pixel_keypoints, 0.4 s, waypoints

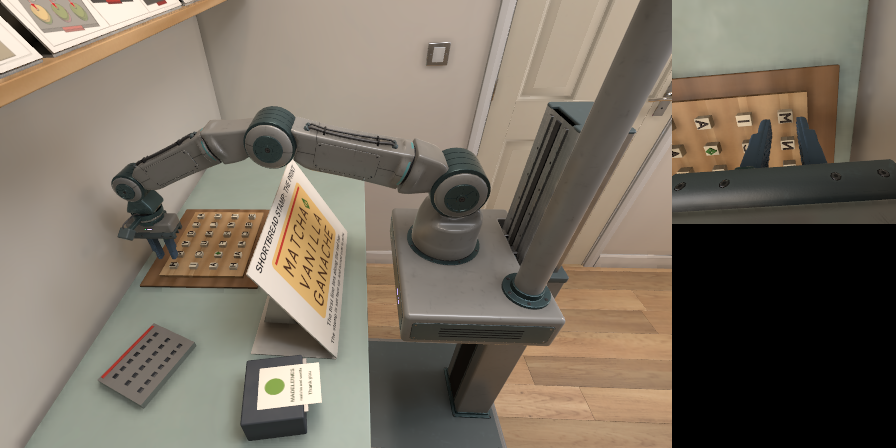R -448 79 921, 2 77 64, -100 -1 4, 26. Base. Camera 710, -3 -77 -64

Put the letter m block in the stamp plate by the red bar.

R321509534345559531328559531 B500500500
